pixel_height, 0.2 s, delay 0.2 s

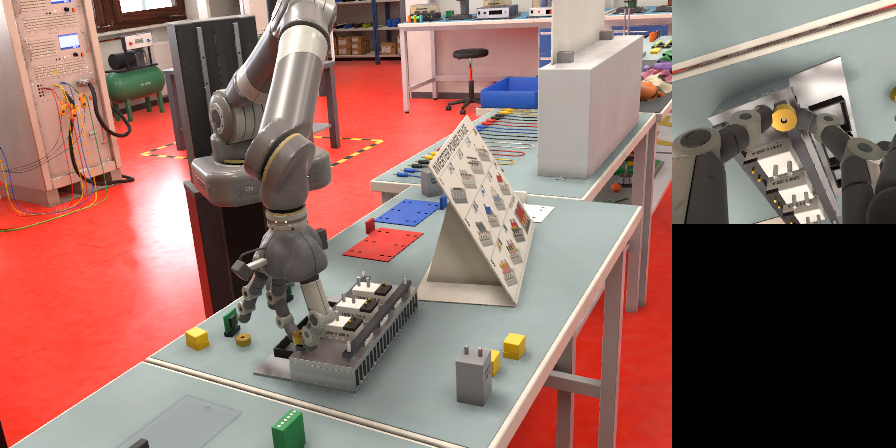R -99 526 996, 0 100 0, -65 0 76, 19, tips 0 -22 175, 30 113 167, 0 20 177, -30 113 166. Base. Camera 606, -3 34 94, 100 8 0

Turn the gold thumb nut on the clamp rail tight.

R300330081500534501501t500499500i500501499m500501500r500501499 B500500500
